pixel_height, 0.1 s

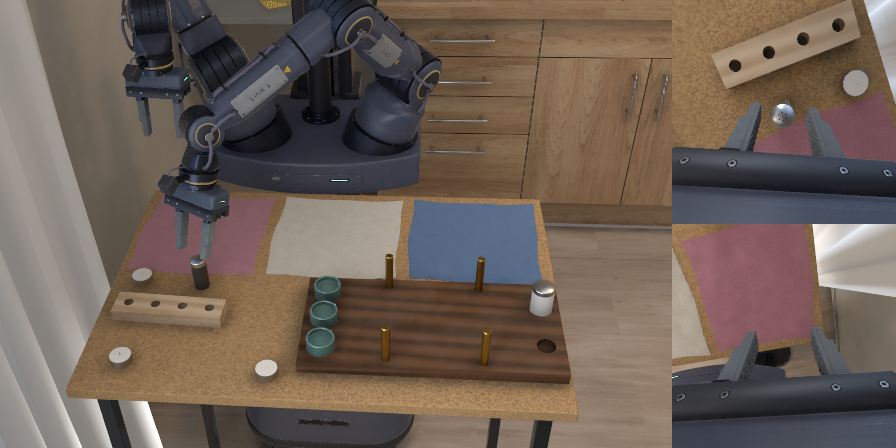R -359 811 1362, -2 99 -13, -98 0 19, 55. L -288 930 1148, -16 95 -26, -84 1 55, 47. Base. Camera 1026, -2 61 79, 100 3 0

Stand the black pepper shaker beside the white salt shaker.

L194246096 B500500500
